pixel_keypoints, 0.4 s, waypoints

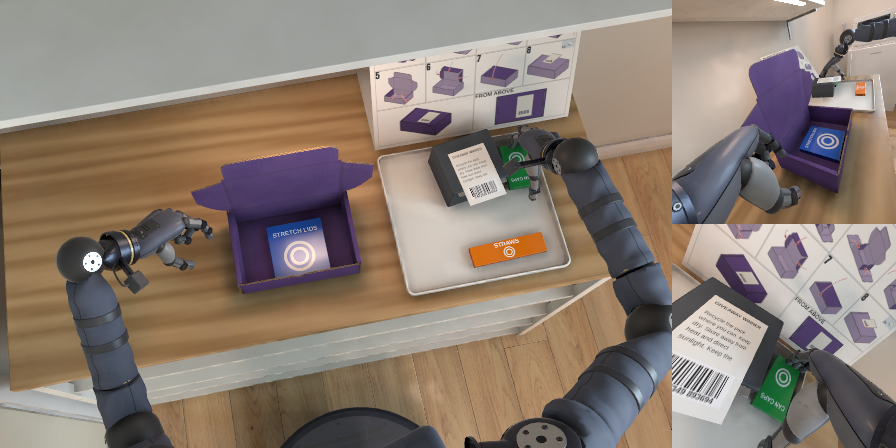R 378 -111 1391, 2 46 89, -17 -87 45, 96, tips 15 -16 120, 21 109 122, 4 112 122, -12 111 119, -28 107 101. L -247 44 1232, 43 37 83, -52 85 -11, 29, tips 15 -17 125, 15 -77 125, 6 -44 74, -10 -40 66, -21 -39 59. Base. Camera 2115, 1 -32 -95

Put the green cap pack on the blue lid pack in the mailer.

R699364498692449501675376498t500500500m500487503r500501500l500501499 L319499500356551500369520500t500500500i501501500m500500500r500500500l501500500 B500500500
